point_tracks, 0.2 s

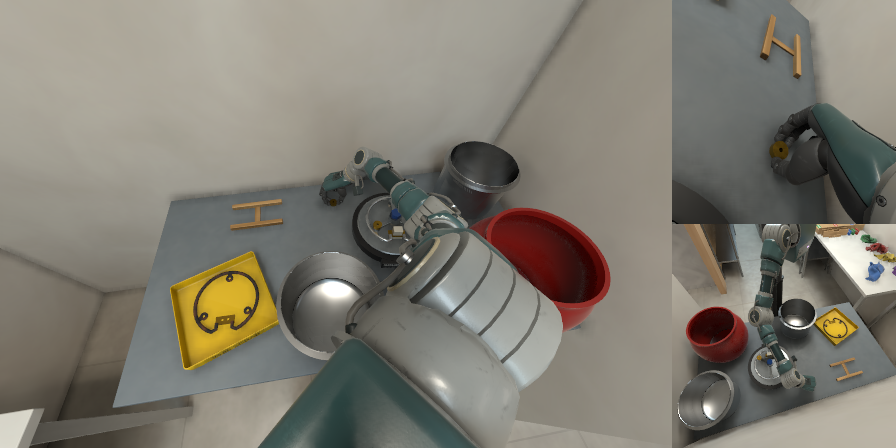R -8 -84 916, 0 55 83, -99 -12 8, 20, tips 15 30 124, 24 65 126, 6 65 125, -10 40 61, -21 40 55. Base. Head -48 56. Camera 734, 0 -56 -83
0: (332.4, 177.3, 0.816)
1: (338.2, 200.8, 0.914)
2: (327.5, 199.6, 0.918)
3: (0.015, 0.030, 0.124)
4: (0.024, 0.065, 0.126)
5: (0.006, 0.065, 0.125)
6: (-0.010, 0.040, 0.061)
7: (-0.021, 0.040, 0.055)
base: (0.000, 0.000, 0.000)
head: (-0.838, 0.976)

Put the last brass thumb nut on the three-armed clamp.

0: (332.3, 177.2, 0.816)
1: (336.2, 200.6, 0.915)
2: (329.4, 199.8, 0.917)
3: (0.017, 0.038, 0.122)
4: (0.023, 0.058, 0.124)
5: (0.006, 0.061, 0.123)
6: (-0.010, 0.040, 0.058)
7: (-0.021, 0.040, 0.053)
head: (-0.837, 0.976)
